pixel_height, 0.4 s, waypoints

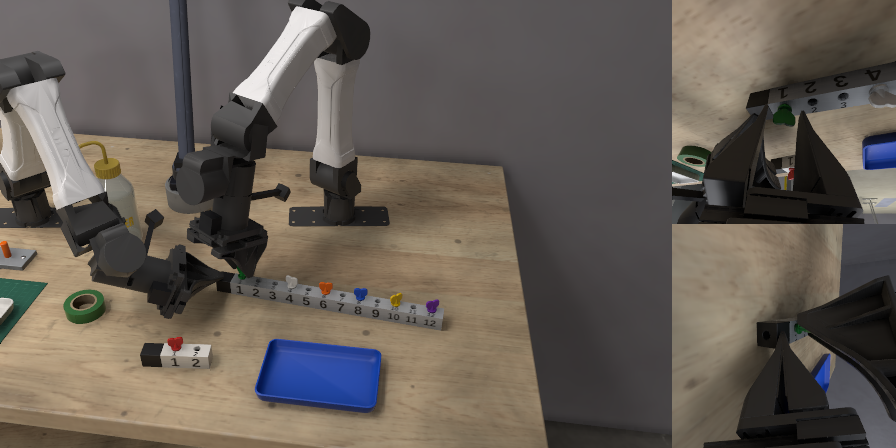R -191 678 832, 87 45 20, 44 -89 9, 0. L -146 665 836, -16 97 -20, 74 -1 -67, 32. Camera 710, 1 57 82, 100 -1 0

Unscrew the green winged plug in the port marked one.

R216273032 L243267046500603499500
